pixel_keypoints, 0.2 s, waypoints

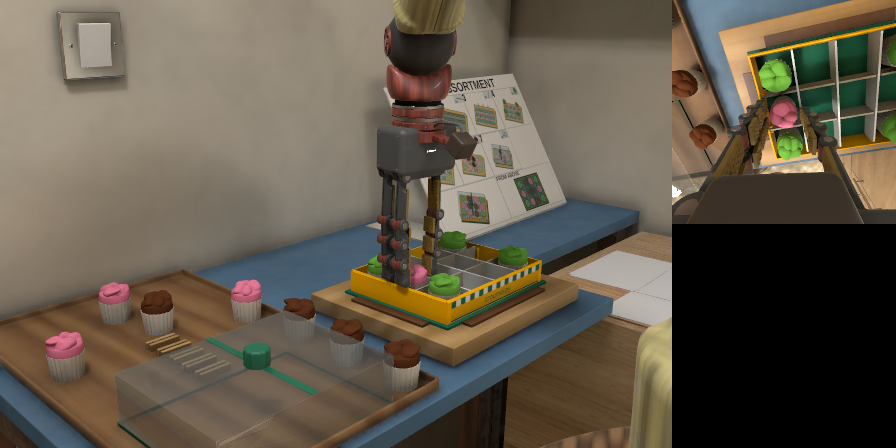R 99 50 941, 0 96 28, 81 -16 56, 44. Camera 393, 0 -96 -28

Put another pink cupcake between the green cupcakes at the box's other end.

R574399494
